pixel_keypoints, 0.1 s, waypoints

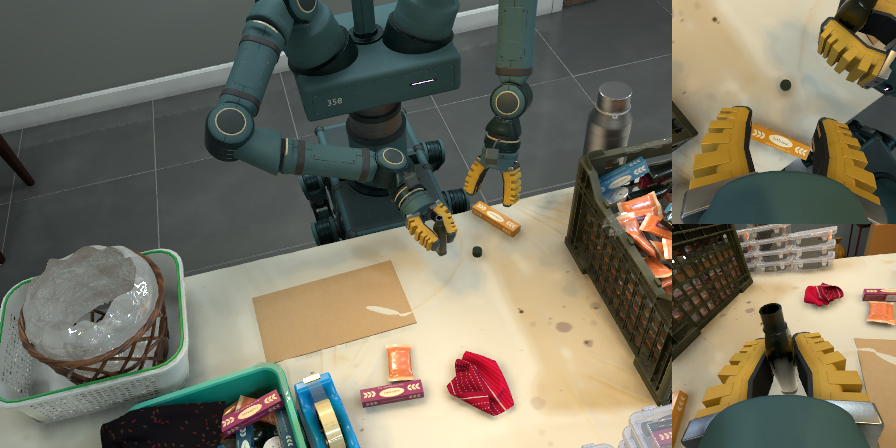R 208 28 1435, 50 74 -45, -87 42 -26, 15. L 311 -59 1455, -11 90 41, -83 -31 46, 56. Camera 1164, -12 -69 -72

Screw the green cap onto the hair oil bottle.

R547451507582514505570522508 L660403507633476510664494513
